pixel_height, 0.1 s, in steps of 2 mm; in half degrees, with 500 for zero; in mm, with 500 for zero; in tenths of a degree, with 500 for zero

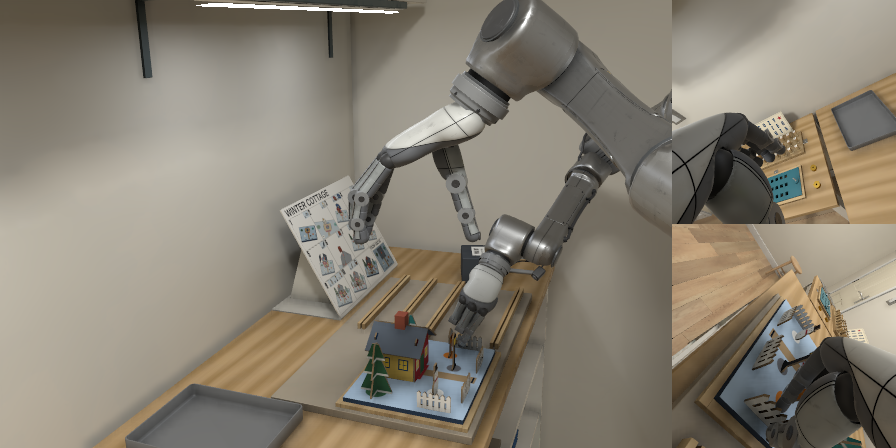R 243 607 1272, -36 92 12, -42 -5 -90, 5, tips 16 35 134, 17 66 136, 7 47 80, -11 44 71. L 85 216 741, 0 100 0, 99 0 -13, 104, tips 9 10 133, 25 -112 135, 6 -113 135, -11 -113 131. Base. Camera 1465, -1 27 96, 100 3 0

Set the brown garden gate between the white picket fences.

R467331435500500500499t500500500i500500500m500500500r500500499 L416228624500500500500 B500500500
